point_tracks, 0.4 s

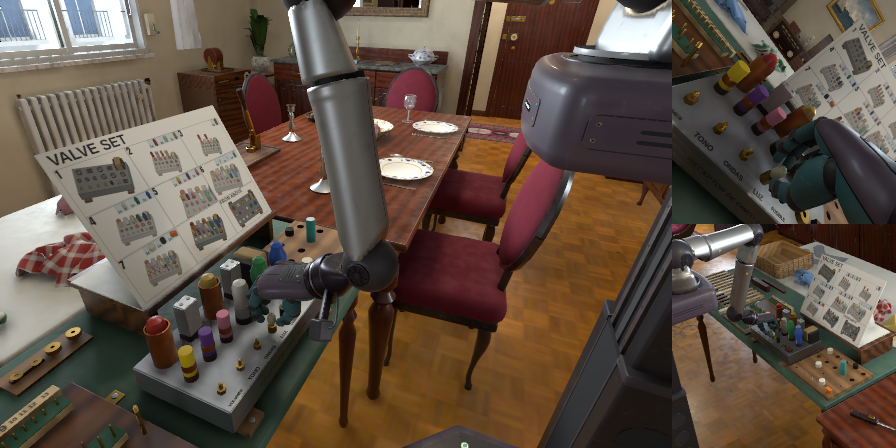R -111 161 654, -23 68 70, -92 -38 6, 18, tips 15 30 125, 24 63 126, 6 63 126, -10 40 63, -21 39 58. Base. Camera 558, 2 -87 -49
0: (279.9, 275.5, 0.570)
1: (281.0, 319.9, 0.653)
2: (261.1, 311.4, 0.655)
3: (0.015, 0.030, 0.125)
4: (0.024, 0.063, 0.126)
5: (0.006, 0.063, 0.126)
6: (-0.010, 0.040, 0.063)
7: (-0.021, 0.039, 0.058)
base: (0.000, 0.000, 0.000)

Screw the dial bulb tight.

0: (294.7, 260.7, 0.604)
1: (281.9, 312.0, 0.670)
2: (263.9, 317.0, 0.643)
3: (0.015, 0.031, 0.125)
4: (0.024, 0.064, 0.126)
6: (-0.010, 0.040, 0.066)
7: (-0.021, 0.039, 0.060)
